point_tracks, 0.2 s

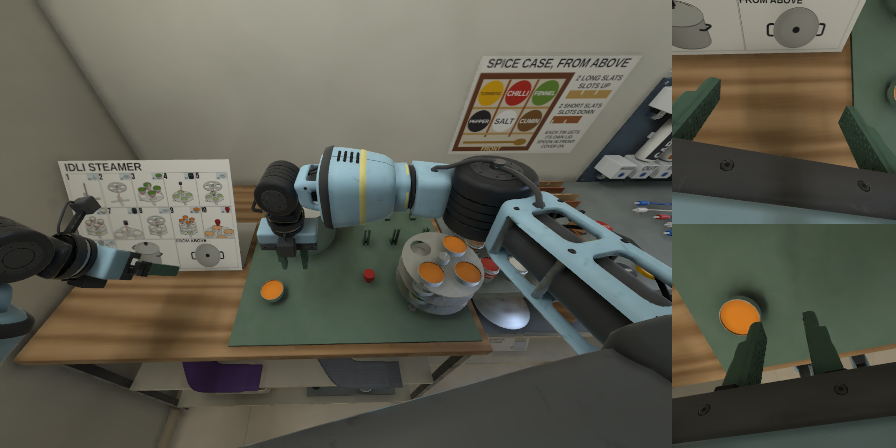R -93 88 545, 0 71 70, 100 -1 1, 35. L -390 85 494, 12 26 96, 97 16 -17, 110. Base. Head -12 45. Camera 572, 0 -71 -71
0: (286.7, 224.5, 0.460)
1: (281.8, 262.0, 0.544)
2: (306.1, 261.8, 0.545)
10: (79.7, 256.5, 0.379)
11: (173.1, 270.2, 0.484)
12: (120.0, 258.1, 0.505)
base: (0.000, 0.000, 0.000)
head: (-0.210, 0.783)

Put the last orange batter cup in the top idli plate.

0: (272.6, 232.9, 0.468)
1: (262.4, 268.6, 0.552)
2: (301.5, 268.3, 0.553)
10: (79.6, 256.7, 0.380)
11: (173.0, 270.2, 0.484)
12: (119.9, 258.2, 0.505)
